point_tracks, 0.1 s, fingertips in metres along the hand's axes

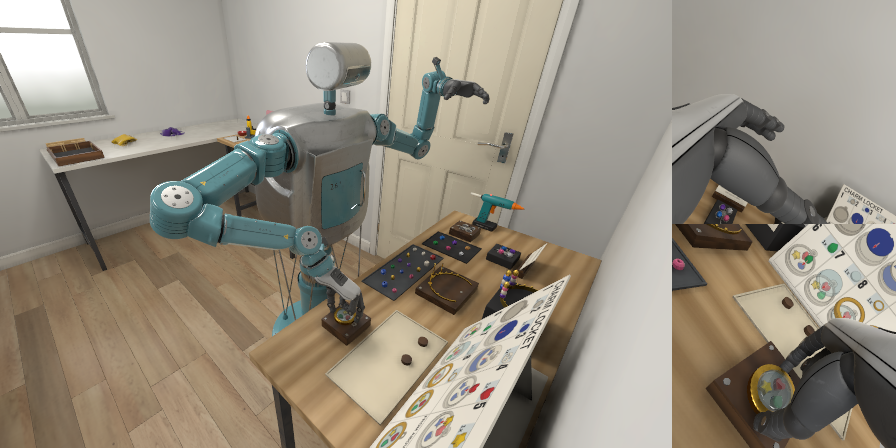R 23 229 804, -1 87 49, 87 25 -42, 34, tips 14 14 125, 15 81 126, 6 45 64. L 418 -407 1007, -26 67 -70, -96 -12 24, 96, tips 15 12 123, 21 -106 124, 4 -106 125. Base. Camera 636, 0 -87 -49
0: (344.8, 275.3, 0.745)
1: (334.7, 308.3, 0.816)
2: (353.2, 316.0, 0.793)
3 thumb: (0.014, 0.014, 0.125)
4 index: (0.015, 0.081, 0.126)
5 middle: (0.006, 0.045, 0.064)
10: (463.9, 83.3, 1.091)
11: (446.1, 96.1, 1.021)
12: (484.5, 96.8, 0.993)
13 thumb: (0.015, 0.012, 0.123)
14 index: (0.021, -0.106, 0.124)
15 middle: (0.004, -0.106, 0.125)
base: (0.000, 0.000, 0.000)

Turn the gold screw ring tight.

0: (345.3, 275.5, 0.744)
1: (339.9, 307.9, 0.817)
2: (348.9, 317.2, 0.789)
3 thumb: (0.016, 0.026, 0.123)
4 index: (0.016, 0.068, 0.124)
10: (463.9, 83.3, 1.091)
11: (446.2, 96.1, 1.021)
12: (484.6, 96.9, 0.993)
